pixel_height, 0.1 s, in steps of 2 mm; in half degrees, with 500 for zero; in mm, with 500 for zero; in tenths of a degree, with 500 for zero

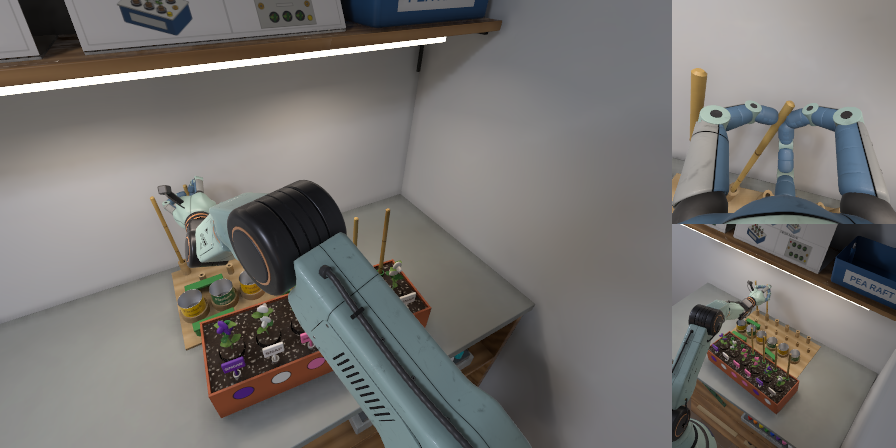R -372 456 686, -47 5 88, 88 1 47, 6, tips 0 -15 132, 9 6 130, -4 5 131. Base. Camera 1574, 0 63 77, 100 0 0

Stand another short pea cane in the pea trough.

R189188566500500500494t500505497i496498498m504495496
